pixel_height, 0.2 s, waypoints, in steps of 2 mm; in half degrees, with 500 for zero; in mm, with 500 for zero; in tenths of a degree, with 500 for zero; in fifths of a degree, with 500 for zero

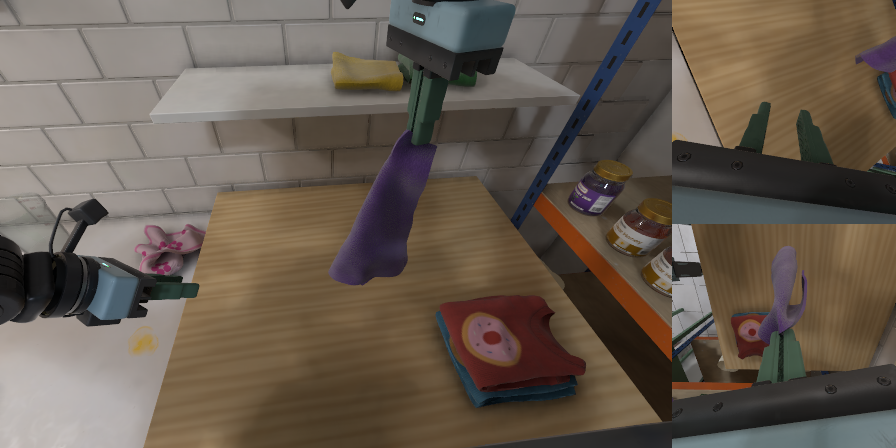R 94 158 310, 1 100 0, -35 0 94, 2. L -234 378 249, 46 75 47, 85 -23 -48, 32. Base. Head -6 45. Camera 1390, 0 70 71, 100 0 0

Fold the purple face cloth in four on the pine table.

R420131616500497500499 L189282508515511499500
